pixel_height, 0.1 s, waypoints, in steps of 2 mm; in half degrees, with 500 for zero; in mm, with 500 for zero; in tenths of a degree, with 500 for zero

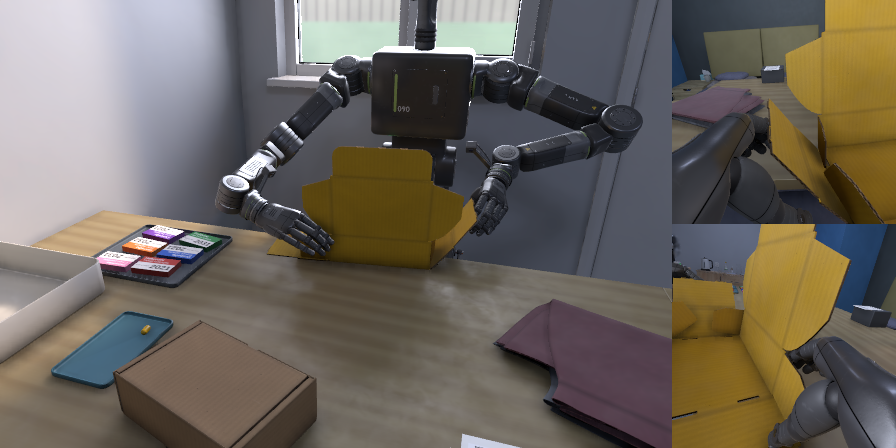R -50 481 998, 64 76 9, 56 -38 -73, 82, tips 3 7 126, 21 104 125, 4 104 125, -12 104 122, -28 103 103. L 305 450 1042, -61 75 -25, -1 31 95, 83, tips 15 2 124, 21 -96 125, 4 -96 126, -12 -97 121, -28 -96 107. Base. Camera 1321, 0 40 92, 100 0 0

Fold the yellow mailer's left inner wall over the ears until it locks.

R314243418496500497497t499501499i500499500m500500500r500500500l500500500 L464222436500500500499t500500500i500500500m500500500r500500500l500498500 B500500500
